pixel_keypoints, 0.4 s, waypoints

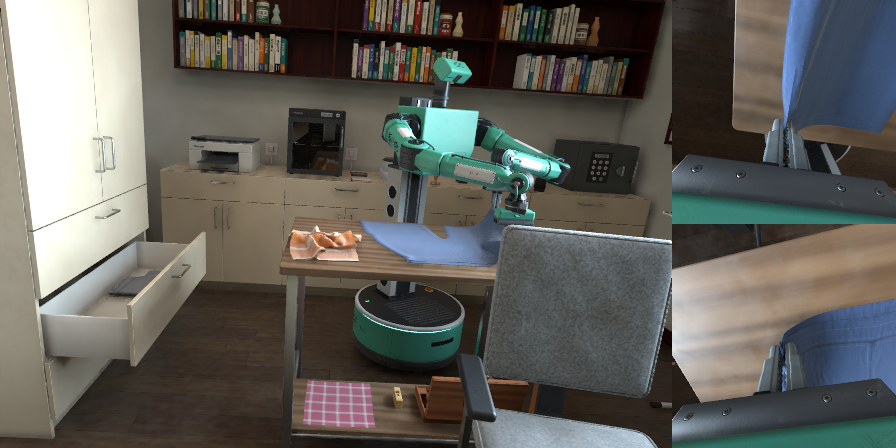R 557 71 1418, -6 96 26, -100 -6 0, 6. L 659 -67 1826, -6 97 25, -100 -6 -1, 3. Base. Camera 909, 6 -96 -26

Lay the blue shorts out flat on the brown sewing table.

R658443485654498485650497485 L637387481632430482634431482 B500500500
